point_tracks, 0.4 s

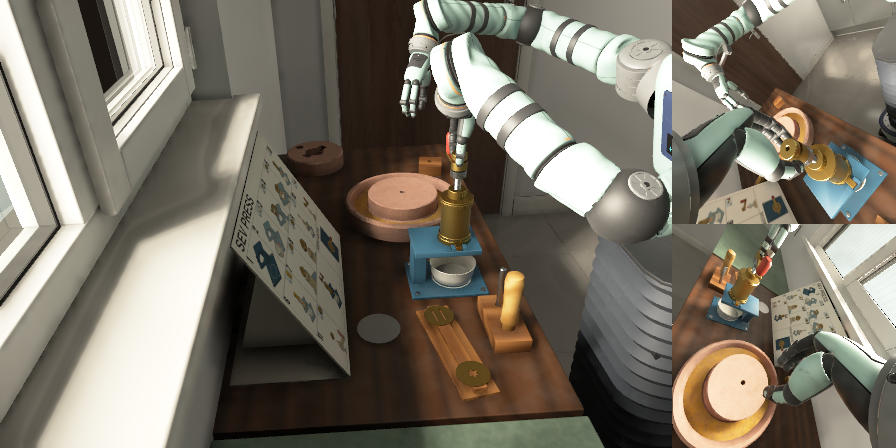R 177 -253 1195, 6 86 51, -54 46 -70, 35, tips 13 16 105, 17 63 106, 3 63 105. L 211 -119 935, 5 86 51, -15 51 -85, 31, tips 13 -18 104, 18 -61 106, 3 -61 105. Base. Camera 661, -5 -85 -52
0: (416.9, 51.8, 1.133)
1: (421.1, 103.8, 1.214)
2: (410.1, 111.5, 1.175)
3: (0.013, 0.016, 0.105)
4: (0.017, 0.063, 0.106)
5: (0.003, 0.063, 0.105)
10: (462.6, 84.3, 0.874)
11: (458.7, 159.6, 0.913)
12: (457.5, 147.7, 0.956)
13: (0.013, -0.018, 0.104)
14: (0.018, -0.061, 0.106)
15: (0.003, -0.061, 0.105)
base: (0.000, 0.000, 0.000)

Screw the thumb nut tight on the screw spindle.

0: (417.0, 51.7, 1.133)
1: (421.2, 103.7, 1.214)
2: (410.2, 111.4, 1.175)
3: (0.013, 0.015, 0.104)
4: (0.017, 0.064, 0.105)
5: (0.004, 0.063, 0.105)
10: (463.2, 84.1, 0.873)
11: (470.8, 157.2, 0.918)
12: (446.9, 149.2, 0.952)
13: (0.013, -0.017, 0.104)
15: (0.003, -0.062, 0.106)
